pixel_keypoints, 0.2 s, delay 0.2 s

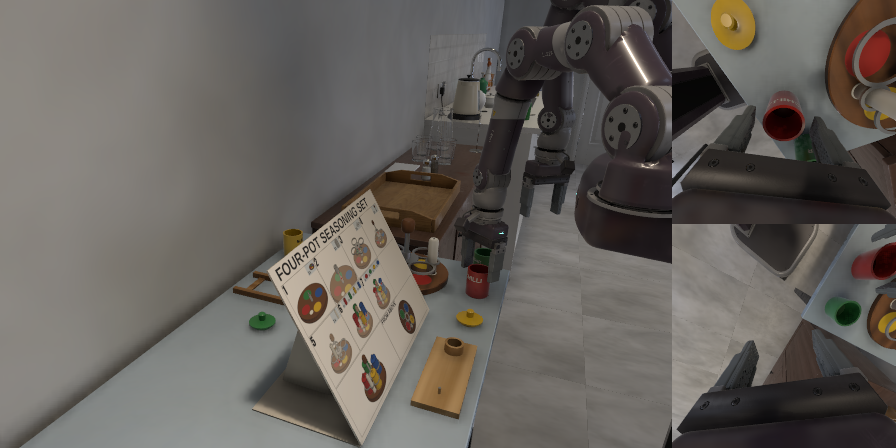R 506 -35 1214, -1 93 37, -97 8 -23, 76. L 336 105 1146, -1 93 36, -47 -32 82, 76. Base. Camera 582, 1 -93 -37

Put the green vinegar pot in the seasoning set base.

R710407500 L648495500632558491652575510 B500500500
